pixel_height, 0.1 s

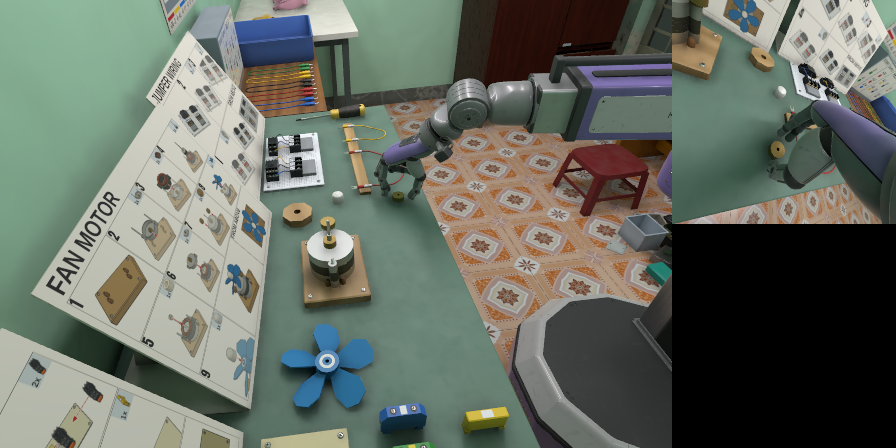R 98 514 696, 0 100 0, -91 0 41, 40, tips 15 20 122, 23 75 123, 6 75 123, -8 31 78, -18 32 70. Base. Camera 538, -4 65 76, 100 7 0

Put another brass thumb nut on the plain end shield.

R398192021500500500499t500500500i500500500m500499500r500500499l500501500
